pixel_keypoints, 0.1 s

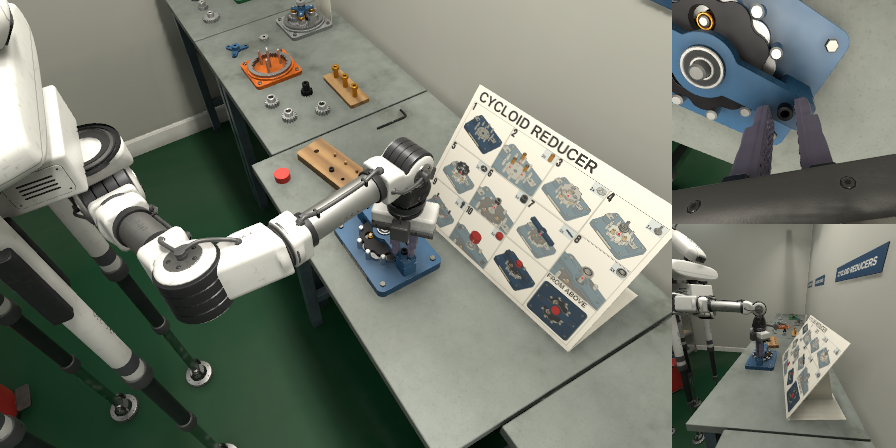R 130 46 938, 8 63 77, 94 20 -27, 19. Base. Camera 846, -9 -63 -77

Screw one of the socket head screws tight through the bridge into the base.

R568473500555530501578537500 B500500500
